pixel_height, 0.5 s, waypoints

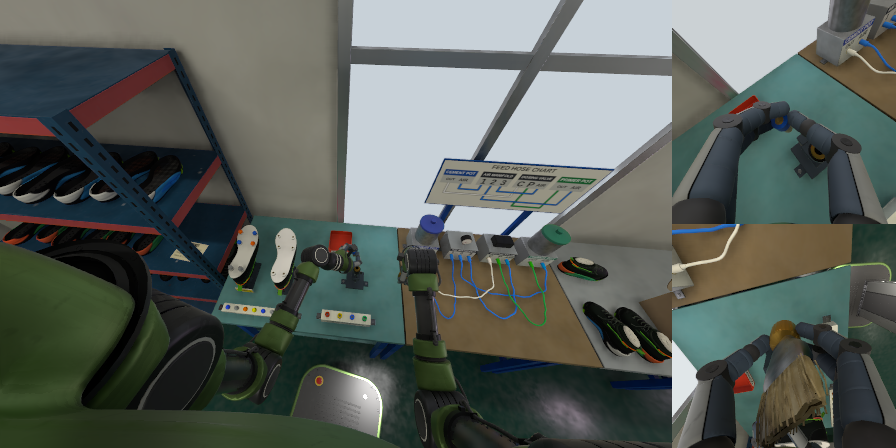R 254 784 367, 0 100 0, -24 0 -97, 25, tips 0 -22 145, 12 21 147, -12 20 146. L 77 802 476, 44 57 69, 68 29 -68, 5, tips 0 12 144, 12 -3 142, -12 -17 147. Base. Camera 1023, 0 79 61, 100 0 0

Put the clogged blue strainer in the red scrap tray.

R402273240500500500485t500515495i500487496m500490497 L345236163496478492495t500490495i500500500m500518493 B500500500
